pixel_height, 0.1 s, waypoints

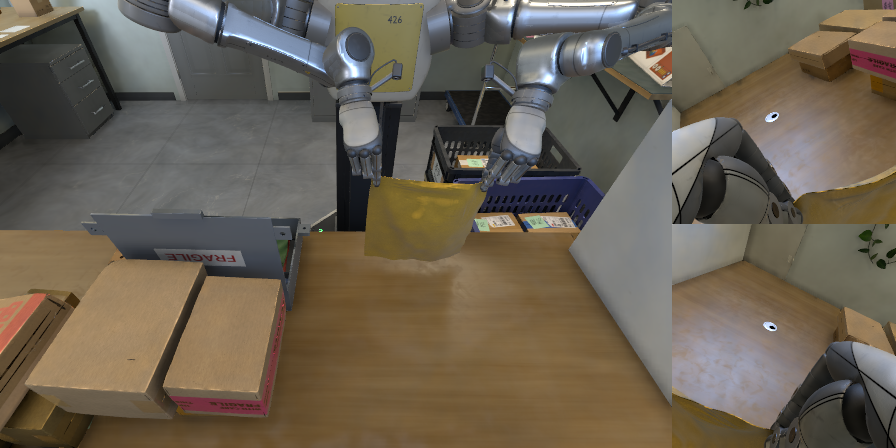R 75 412 564, 19 98 0, -2 0 -100, 0, tips 17 43 136, 18 57 136, 7 49 68, -11 47 60. L 291 411 543, -21 98 4, 17 0 99, 0, tips 18 -46 135, 18 -57 136, 7 -48 68, -11 -46 60. Base. Camera 682, -1 69 72, 100 1 0

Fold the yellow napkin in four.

R374177268500500499500t503524492i504479491m500500500r500500500 L487182270500500500501t502483493i503516494m500500500r500501501 B500500500
